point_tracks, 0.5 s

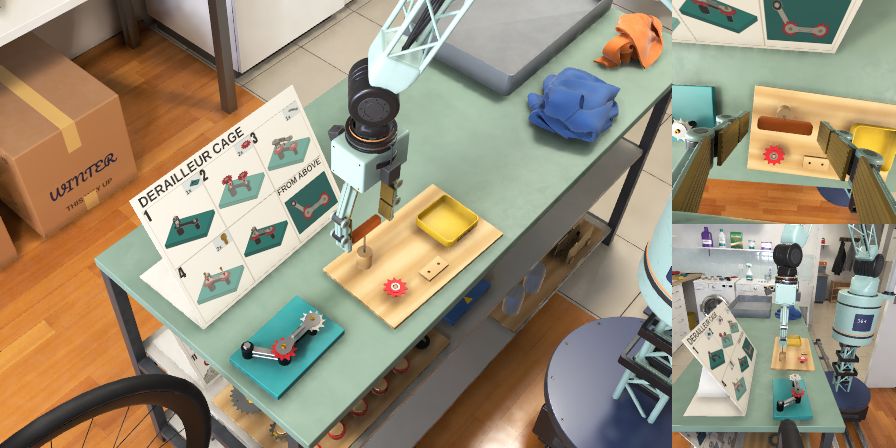R 58 1 1635, -1 64 77, 71 -53 46, 104. Camera 1385, 1 -64 -77
0: (367.1, 181.7, 1.543)
1: (341.9, 241.1, 1.607)
2: (386.6, 207.0, 1.664)

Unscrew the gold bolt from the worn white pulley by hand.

0: (350.5, 192.6, 1.482)
1: (330.3, 239.3, 1.568)
2: (367.3, 232.1, 1.580)
